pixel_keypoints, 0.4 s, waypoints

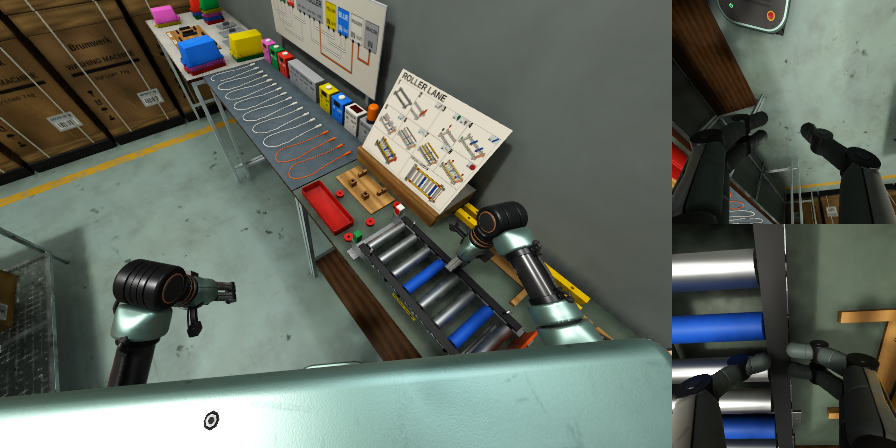R 352 121 726, -2 56 83, 82 -46 34, 15, tips 0 -22 131, 12 11 132, -12 11 132. L -292 182 602, -2 37 93, -97 21 -10, 36, tips 0 27 145, 12 -26 146, -12 -26 147. Base. Camera 731, 0 -56 -83

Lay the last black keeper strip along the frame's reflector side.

R636532507614563510619558503t500511494i500491495m500491495 L355601500367614499393605501t500500500i500499500m500500500 B500500500
